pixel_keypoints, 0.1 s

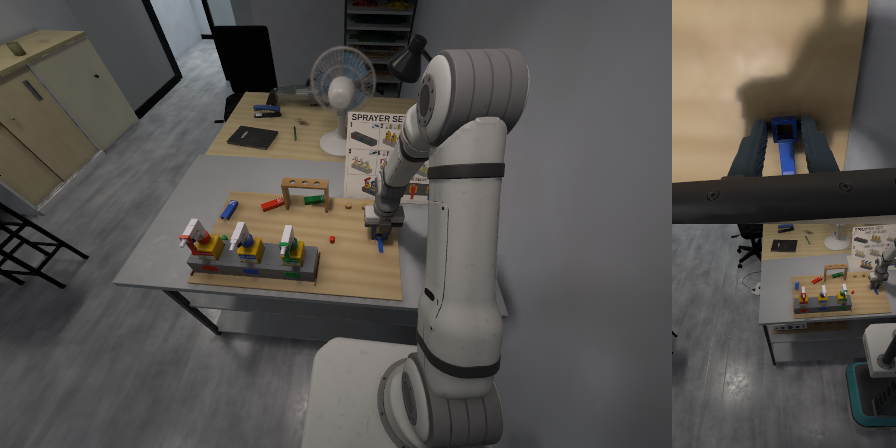R 141 37 846, 0 62 78, 100 1 -1, 31. Base. Camera 1489, 0 -63 -78

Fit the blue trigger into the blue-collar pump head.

R547479500539516500545516500 B500500500
